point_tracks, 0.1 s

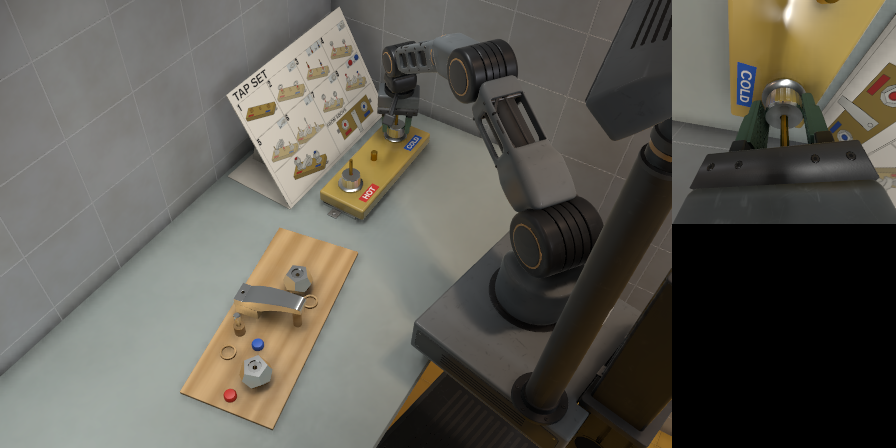R 147 -244 1561, 0 65 76, -99 -8 7, 43. Base. Camera 1938, 0 -65 -76
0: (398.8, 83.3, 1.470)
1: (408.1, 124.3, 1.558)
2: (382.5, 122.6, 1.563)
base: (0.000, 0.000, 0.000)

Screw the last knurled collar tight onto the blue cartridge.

0: (398.7, 83.4, 1.471)
1: (404.5, 127.7, 1.552)
2: (386.0, 119.4, 1.572)
